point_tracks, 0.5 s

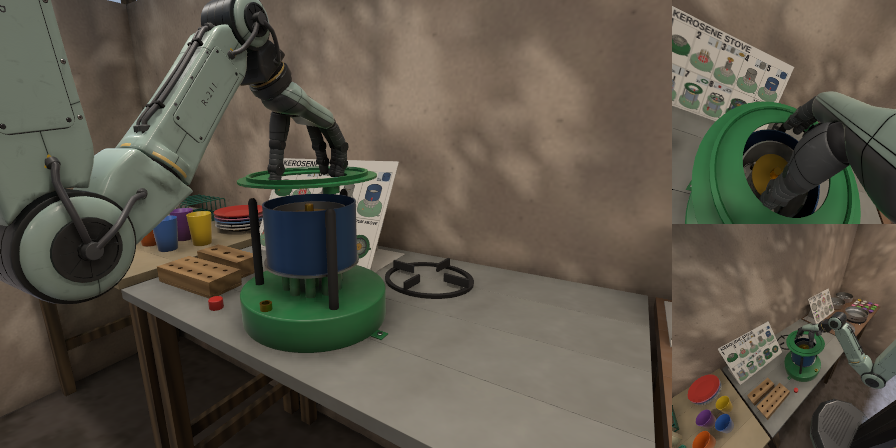R -65 -93 690, -4 91 41, 73 -26 63, 104, tips 16 0 151, 26 121 150, 5 125 150, -16 122 146. Base. Camera 357, -3 -97 -25
0: (299.1, 103.3, 0.640)
1: (270.7, 178.0, 0.650)
2: (324.7, 166.2, 0.729)
3: (0.016, 0.000, 0.151)
4: (0.026, 0.121, 0.150)
5: (0.005, 0.125, 0.150)
6: (-0.016, 0.122, 0.146)
base: (0.000, 0.000, 0.000)

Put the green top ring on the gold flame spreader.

0: (299.7, 117.5, 0.646)
1: (269.0, 192.1, 0.652)
2: (327.1, 177.8, 0.738)
3: (0.029, -0.047, 0.129)
4: (0.028, 0.130, 0.147)
5: (0.006, 0.135, 0.148)
6: (-0.025, 0.159, 0.129)
